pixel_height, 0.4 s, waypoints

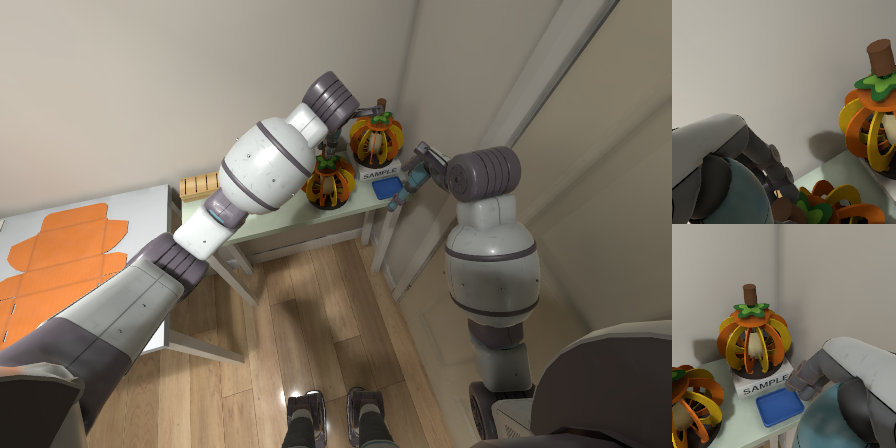R 164 547 435, -47 88 9, 41 12 91, 119, tips 21 -14 152, 30 130 154, 6 130 155. L -26 552 572, -1 100 0, 30 0 -95, 18, tips 22 -38 153, 34 -76 155, 8 -77 154. Base. Camera 759, 0 86 51, 100 0 0

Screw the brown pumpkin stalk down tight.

R401185211500500500500 L325148201499572500484t501483495i498509497m500507497 B500500500
